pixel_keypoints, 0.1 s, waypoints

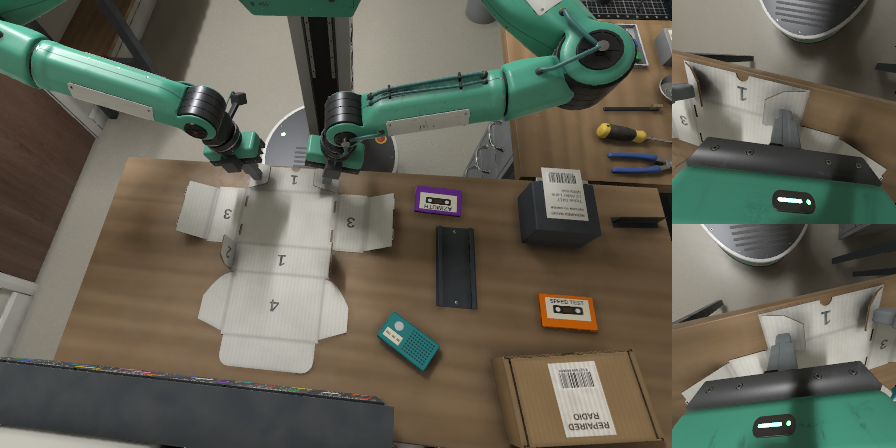R -181 -114 840, 27 40 87, 96 -2 -29, 0. L -19 -102 826, -17 37 91, 98 15 12, 0. Base. Camera 752, -5 -39 -92

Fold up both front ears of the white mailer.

R399383515420428515428429515 L495390519493435516484433517 B500500500
